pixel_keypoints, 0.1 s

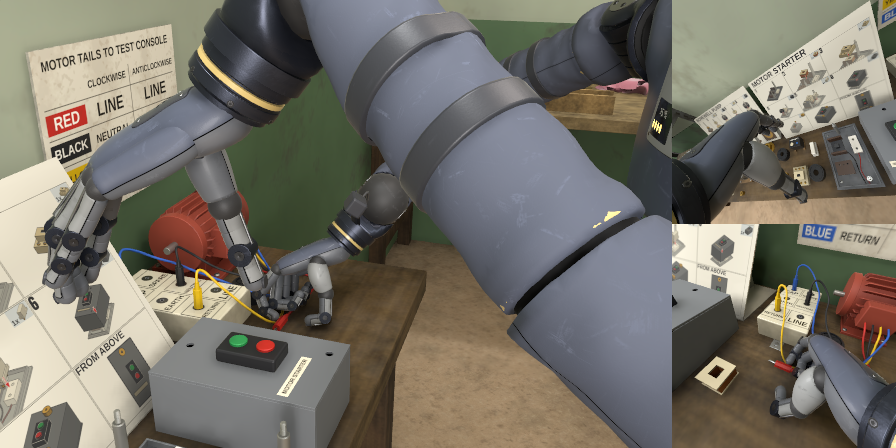R -63 144 921, -13 99 -11, -97 -10 21, 22, tips 16 21 107, 16 73 108, 6 43 74, -10 40 66, -22 39 59. L -115 33 450, -1 92 39, 100 2 -3, 96, tips 15 12 123, 21 -106 124, 4 -106 125, -13 -107 122, -28 -104 102. Base. Camera 1275, 1 -92 -39

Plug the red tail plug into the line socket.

R467528500465656502445651499t502508499i501492500m500500499r500500499l500500500 L314312500 B500500500
